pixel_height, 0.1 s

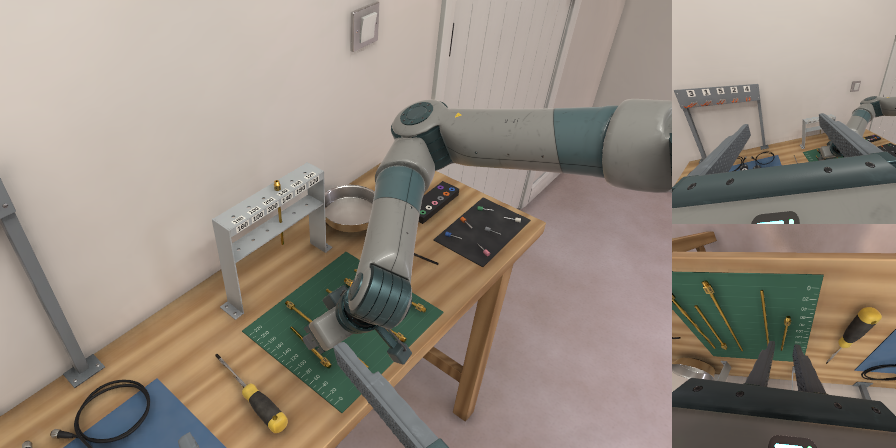R -34 798 634, -34 84 42, -77 0 -64, 34. L -52 407 253, -51 12 85, 84 -11 53, 128. Camera 872, -1 65 76, 100 1 0

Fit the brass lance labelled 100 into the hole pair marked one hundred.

R319335072499500500500 L274404465500500500500
